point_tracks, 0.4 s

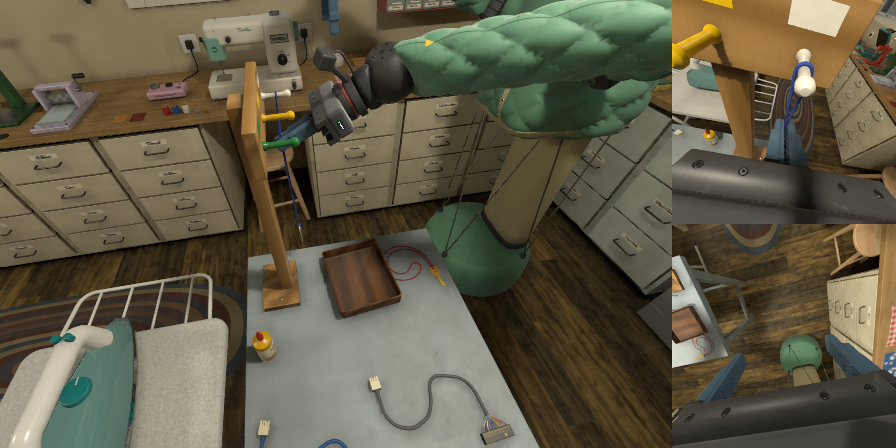R -15 -500 761, 4 68 73, -18 -72 67, 110. L -92 -144 540, -85 45 26, -16 -71 68, 3. Camera 629, -4 -68 -73
0: (325.7, -43.5, 0.673)
1: (333.4, 28.0, 0.717)
2: (324.8, 13.5, 0.805)
10: (341.2, 103.1, 0.508)
11: (281.9, 137.4, 0.548)
12: (282.6, 144.4, 0.532)

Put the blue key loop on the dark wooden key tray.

0: (325.9, -43.7, 0.672)
1: (333.5, 27.9, 0.716)
2: (324.9, 13.4, 0.804)
10: (361.5, 79.0, 0.484)
11: (298.3, 117.4, 0.523)
12: (299.3, 123.3, 0.509)
